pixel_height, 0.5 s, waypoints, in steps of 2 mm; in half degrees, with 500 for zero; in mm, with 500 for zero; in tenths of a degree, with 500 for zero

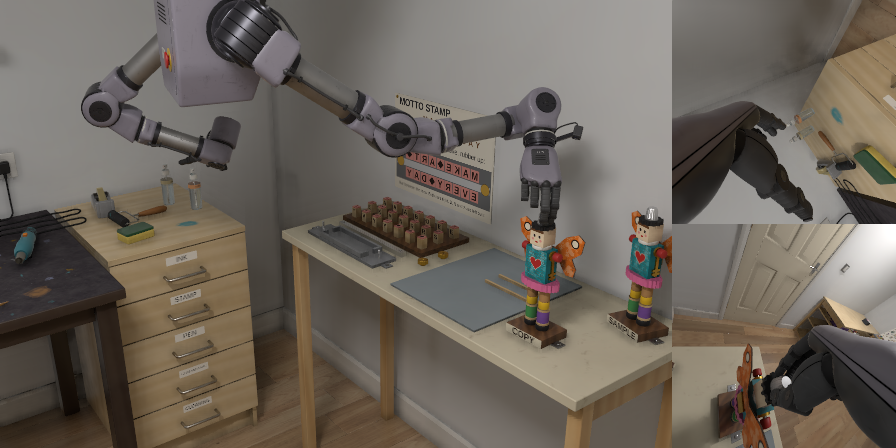R 412 569 1456, 1 100 0, -12 0 -99, 17, tips 15 29 124, 22 60 126, 5 63 125, -11 40 66, -27 38 59. L -415 631 2106, -84 42 33, -46 -24 -86, 96, tips 15 12 123, 26 -105 124, 5 -106 125, -16 -106 122, -40 -102 103. Base. Camera 1643, -1 37 93, 100 3 0

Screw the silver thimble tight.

R545214538500533500483t502519494i499490497m500489496r500500495l500500496 L195160506 B500500500
